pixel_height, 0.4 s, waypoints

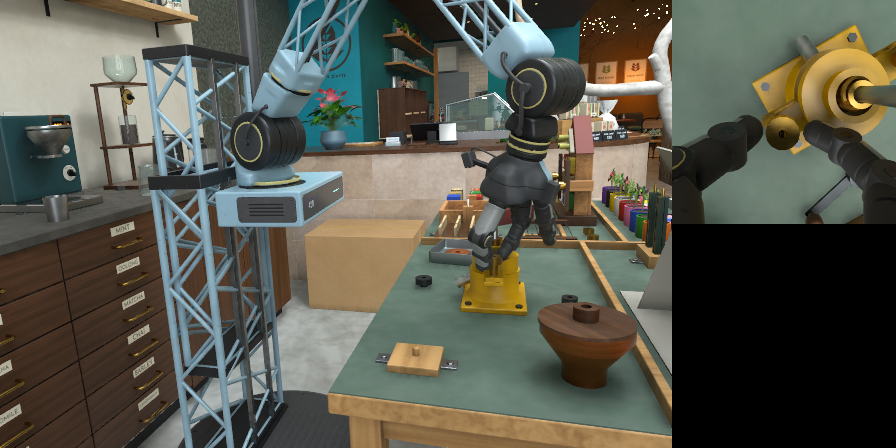R 254 242 811, -17 95 26, 77 -4 64, 33, tips 0 -30 176, 30 125 157, 0 26 178, -30 121 160. Camera 349, -1 21 98, 100 6 0

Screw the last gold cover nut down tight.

R494252106500504500489t500504500i500500500m500494500r500504496
